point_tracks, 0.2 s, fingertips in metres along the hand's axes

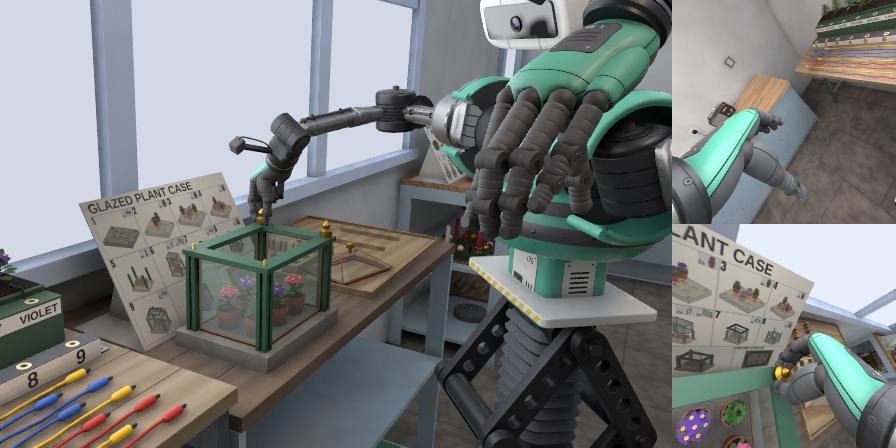R -159 -14 1323, -6 97 25, -44 -25 86, 16, tips 13 31 124, 24 62 125, 6 63 125, -10 42 56, -22 42 51. L 146 -13 450, -4 97 26, 82 -12 57, 96, tips 15 12 123, 21 -106 124, 4 -106 125, -13 -107 122, -28 -104 102. Base. Camera 550, 5 -96 -26
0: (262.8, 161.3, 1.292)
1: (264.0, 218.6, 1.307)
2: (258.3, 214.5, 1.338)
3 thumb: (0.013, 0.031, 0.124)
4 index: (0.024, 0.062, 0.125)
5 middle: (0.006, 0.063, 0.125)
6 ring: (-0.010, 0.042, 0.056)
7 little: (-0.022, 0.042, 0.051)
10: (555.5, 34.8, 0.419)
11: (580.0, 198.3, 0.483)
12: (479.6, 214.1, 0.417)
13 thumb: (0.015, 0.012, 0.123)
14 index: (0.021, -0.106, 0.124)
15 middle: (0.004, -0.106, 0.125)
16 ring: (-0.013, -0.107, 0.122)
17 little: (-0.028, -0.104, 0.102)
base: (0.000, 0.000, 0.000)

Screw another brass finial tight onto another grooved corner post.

0: (262.1, 161.2, 1.289)
1: (261.7, 217.6, 1.312)
2: (260.9, 215.0, 1.332)
3 thumb: (0.018, 0.049, 0.118)
4 index: (0.023, 0.054, 0.122)
5 middle: (0.006, 0.054, 0.121)
7 little: (-0.021, 0.042, 0.051)
10: (555.7, 34.8, 0.419)
11: (580.1, 198.2, 0.483)
12: (479.8, 214.2, 0.417)
